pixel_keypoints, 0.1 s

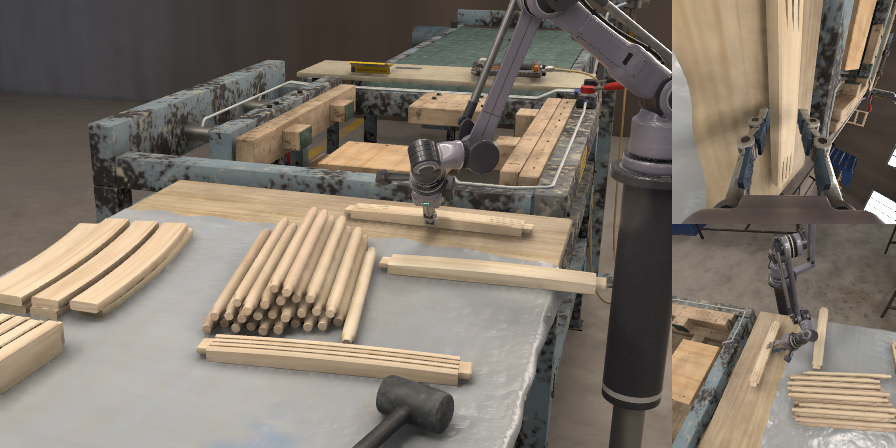R 195 -30 1782, 18 37 91, 22 -92 33, 38. Camera 594, 0 -95 -32

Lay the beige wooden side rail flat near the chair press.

R590421489592488486598438490
